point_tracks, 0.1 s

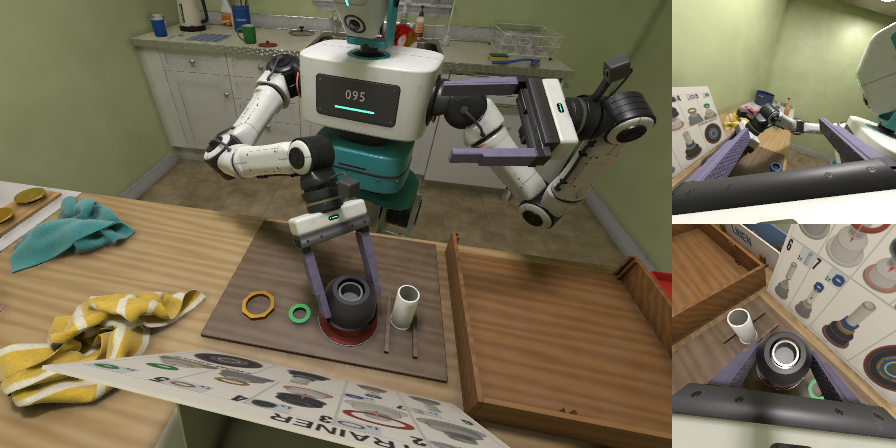R 26 133 555, 26 95 15, -88 30 -37, 92. L 192 -169 507, -100 -1 8, 4 -92 40, 128. Base. Camera 1357, 3 -75 -66
0: (332.0, 233.4, 0.537)
1: (375.5, 285.7, 0.575)
2: (321.4, 309.8, 0.534)
10: (529.6, 118.4, 0.497)
11: (448.1, 85.9, 0.537)
12: (457.7, 157.1, 0.478)
base: (0.000, 0.000, 0.000)

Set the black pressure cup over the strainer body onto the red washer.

0: (331.4, 238.4, 0.545)
1: (372.6, 290.4, 0.582)
2: (322.9, 312.7, 0.543)
10: (529.6, 118.4, 0.498)
11: (448.1, 85.9, 0.537)
12: (457.7, 157.1, 0.478)
